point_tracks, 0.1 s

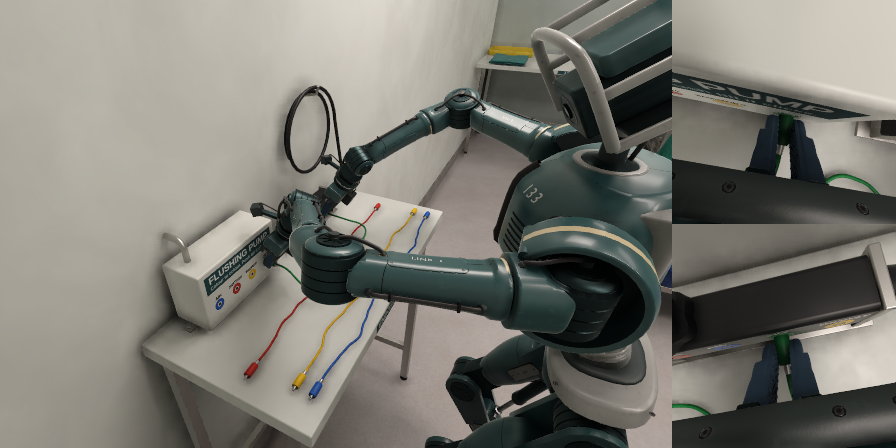R -31 -39 1158, -44 60 67, 46 -49 74, 13. L -159 89 965, -42 60 68, 47 -49 73, 13. Base. Camera 1508, -1 -84 -55
0: (342.8, 182.7, 1.077)
1: (321.8, 212.5, 1.145)
2: (327.2, 207.4, 1.170)
10: (287.0, 230.4, 0.884)
11: (274.4, 255.6, 0.977)
12: (266.4, 263.0, 0.953)
base: (0.000, 0.000, 0.000)

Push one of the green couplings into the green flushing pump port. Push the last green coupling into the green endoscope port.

0: (343.2, 182.4, 1.076)
1: (320.6, 213.7, 1.138)
2: (328.8, 205.9, 1.175)
10: (287.4, 230.1, 0.883)
11: (276.7, 253.5, 0.982)
12: (264.6, 264.8, 0.946)
